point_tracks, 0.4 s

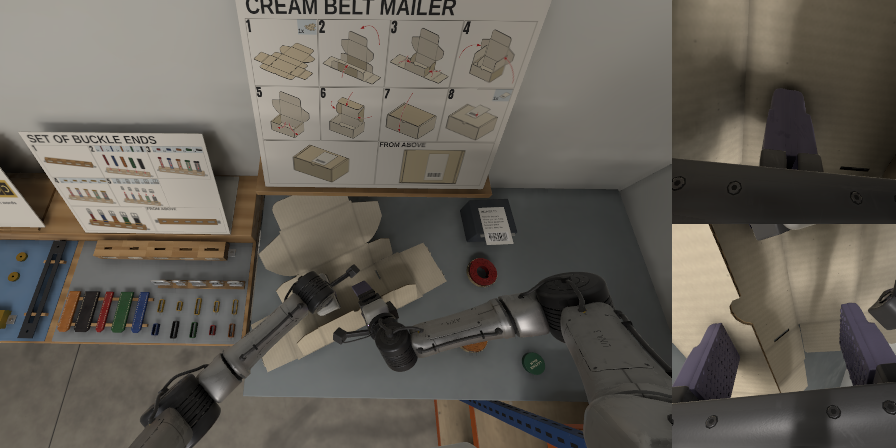R 75 198 780, -29 -32 90, -30 -86 -41, 80. L -19 204 853, 19 28 94, 40 85 -33, 0. Base. Head -8 69. Camera 887, 0 -36 -93
0: (384.3, 329.2, 0.672)
1: (368.8, 313.7, 0.800)
2: (358.8, 284.5, 0.760)
10: (318.1, 292.5, 0.740)
11: (329.7, 298.4, 0.850)
12: (326.9, 291.8, 0.856)
base: (0.000, 0.000, 0.000)
head: (-0.140, 1.200)

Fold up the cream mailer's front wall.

0: (391.3, 349.0, 0.641)
1: (375.3, 331.5, 0.762)
2: (368.6, 314.9, 0.751)
10: (318.2, 293.9, 0.745)
11: (329.9, 299.6, 0.855)
12: (327.1, 293.1, 0.862)
